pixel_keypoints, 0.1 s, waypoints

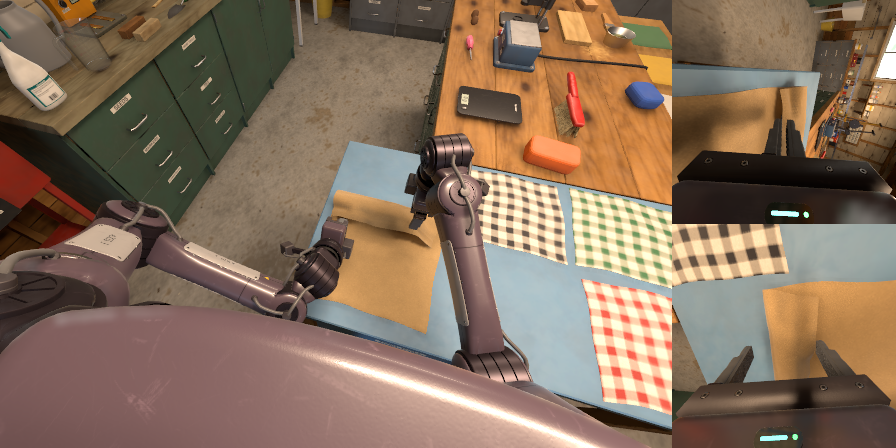R 198 -41 661, 5 37 93, -28 90 -34, 90. L 15 3 686, 25 -45 86, 15 -86 -49, 6. Base. Camera 1518, 0 -52 -86

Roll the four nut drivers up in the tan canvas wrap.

R594435500 L492537498507492496504509501
